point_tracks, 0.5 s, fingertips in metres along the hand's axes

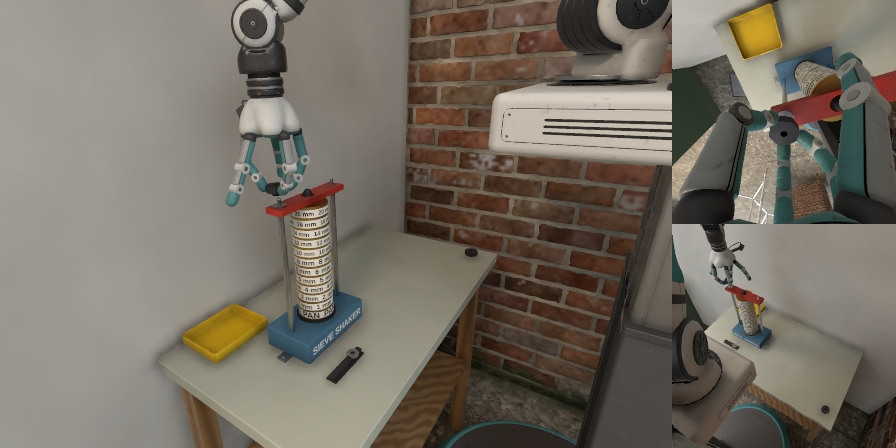R -107 -70 669, 5 93 37, 96 7 -28, 30, tips 0 -23 146, 90 -29 145, 14 19 146, -14 18 146, -96 -32 143. Base. Camera 543, -4 -93 -37
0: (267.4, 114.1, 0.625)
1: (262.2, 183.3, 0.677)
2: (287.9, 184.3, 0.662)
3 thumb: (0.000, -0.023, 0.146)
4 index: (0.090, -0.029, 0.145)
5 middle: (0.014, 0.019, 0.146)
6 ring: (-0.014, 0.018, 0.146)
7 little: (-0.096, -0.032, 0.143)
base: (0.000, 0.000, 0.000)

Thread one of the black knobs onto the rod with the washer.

0: (268.7, 116.4, 0.626)
1: (266.9, 185.4, 0.675)
2: (285.3, 186.1, 0.666)
3 thumb: (0.000, -0.010, 0.140)
4 index: (0.090, -0.030, 0.145)
5 middle: (0.006, 0.010, 0.141)
6 ring: (-0.006, 0.008, 0.140)
7 little: (-0.099, -0.032, 0.141)
